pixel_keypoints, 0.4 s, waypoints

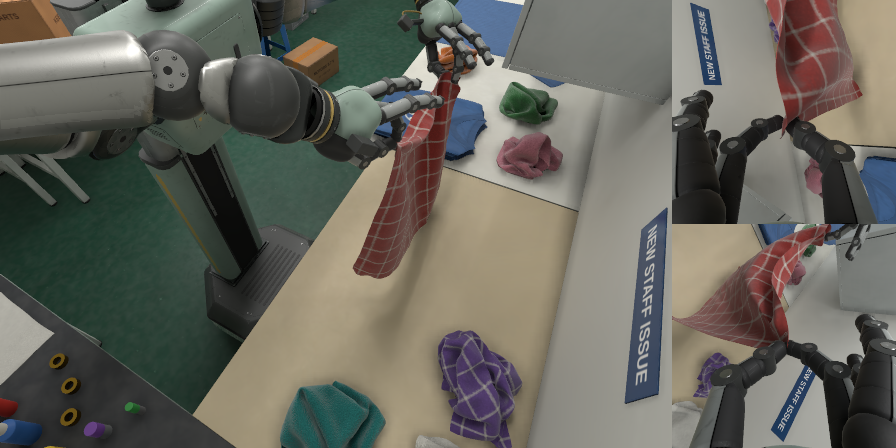R 81 -123 522, 66 0 75, 51 -74 -45, 0, tips 0 -6 142, 23 78 145, 0 6 145, -23 77 145. L 239 -307 744, 30 95 10, -39 3 92, 0, tips 0 9 146, 23 -78 145, 0 -7 147, -23 -77 145. Base. Camera 1592, -4 -59 -81

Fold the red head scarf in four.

R479349574534401545544383540t500518491i500500500m500470480r500500500 L595166491606259500612253500t500473484m500538475r500500500 B500500500
